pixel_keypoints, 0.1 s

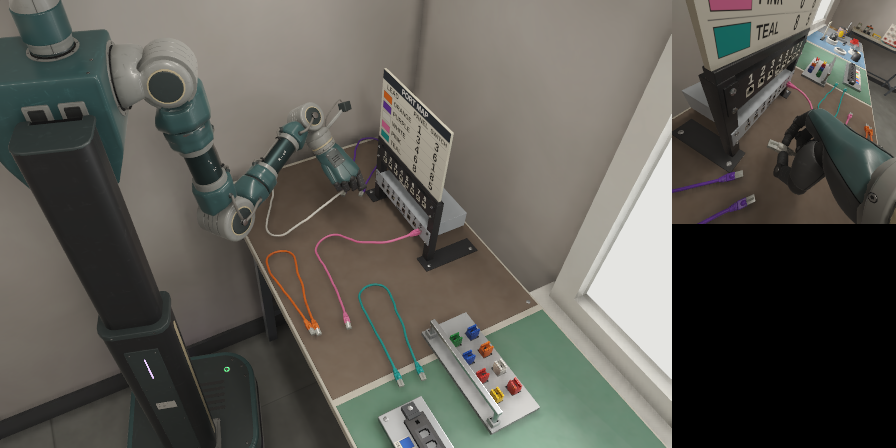R 48 -100 1453, 26 51 82, 57 60 -56, 2, tips 18 35 106, 19 58 108, 6 46 62, -10 44 55, -22 43 50. Base. Camera 1908, 0 -68 -73

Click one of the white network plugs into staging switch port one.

R515410504525449501528454504t501510494i501491495m500500501r499499500l500500500 B500500500
